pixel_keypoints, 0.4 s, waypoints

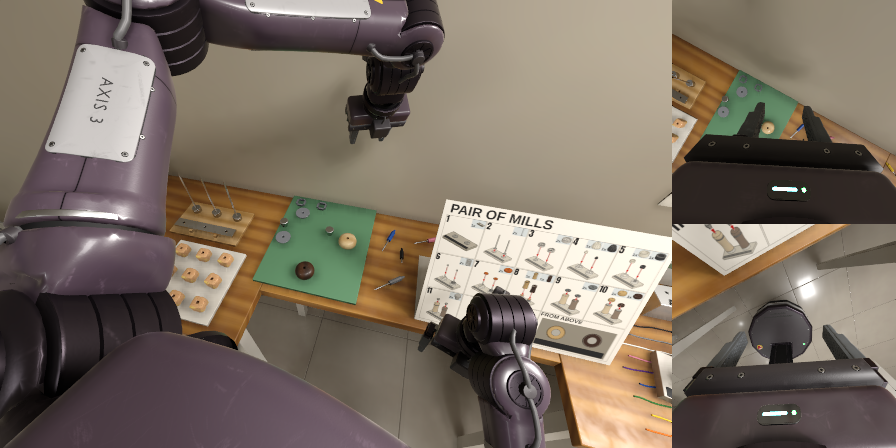R 223 266 547, 0 65 76, 84 41 -36, 110. L 69 -195 634, -8 18 98, 99 -13 11, 54. Base. Head 33 49. Camera 678, 0 -65 -76

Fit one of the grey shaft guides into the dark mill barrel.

R640674500584677500650737500 L544320499547366499515370499 B498504510
